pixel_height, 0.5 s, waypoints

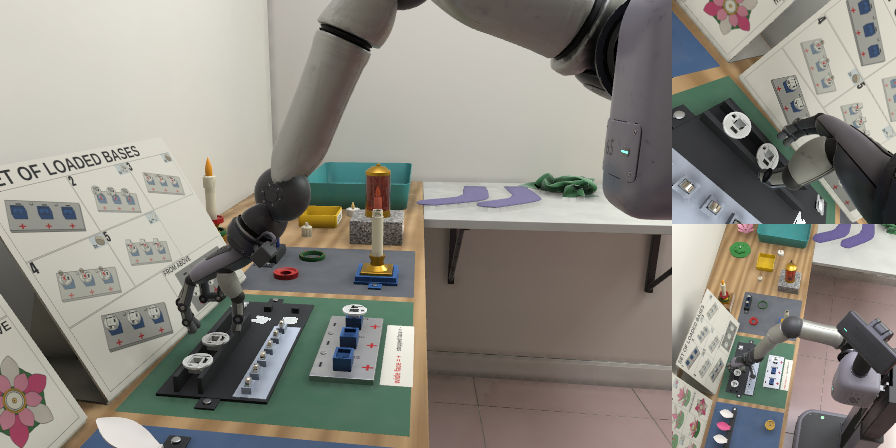R -164 305 658, 0 100 0, -99 0 16, 45, tips 13 10 105, 19 68 105, 5 69 105, -8 34 55. Base. Camera 353, 0 25 97, 100 1 0

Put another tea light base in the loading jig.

R214334032499500501499t500500500i500500500m500500500r500500500 B500500500
